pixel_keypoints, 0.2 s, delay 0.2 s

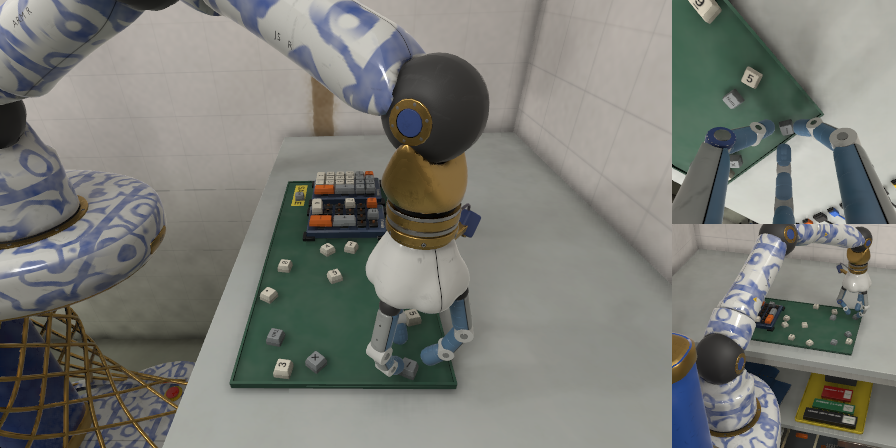R 76 131 411, 3 84 53, 28 51 -82, 26, tips 0 -21 146, 18 11 147, -18 10 146. Base. Camera 372, -3 -84 -54

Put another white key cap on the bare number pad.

R579562517562672509578717519t500500500i500500500m501500500 B500500500
